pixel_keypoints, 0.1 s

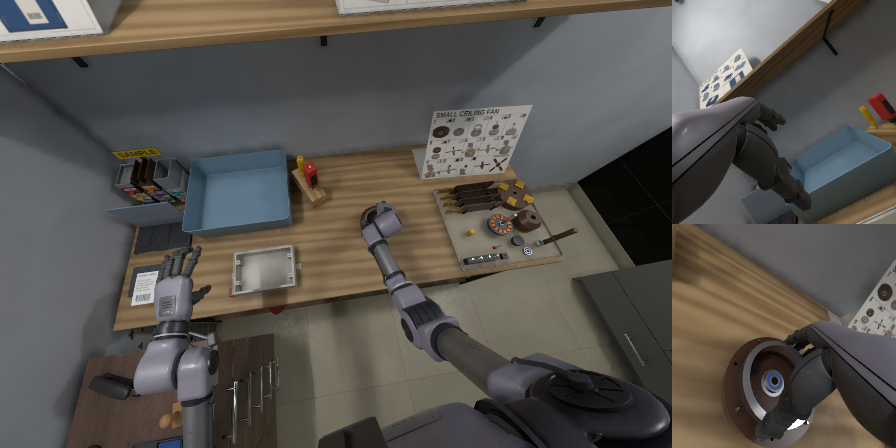R 179 -18 962, -2 40 92, 20 -90 40, 96, tips 16 -17 121, 26 110 122, 5 110 124, -16 105 123, -39 99 105. L -355 121 588, -10 -35 93, 10 93 36, 96, tips 15 12 123, 26 -105 124, 5 -106 125, -16 -106 122, -40 -102 103. Base. Head -18 66. Camera 915, 0 -41 -91

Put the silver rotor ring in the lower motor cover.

R549476495542511498545479493t499510502i499487504m500492501r500497500l500500500 L339613500t500500500i500500500m500500500 B500500500 E501500
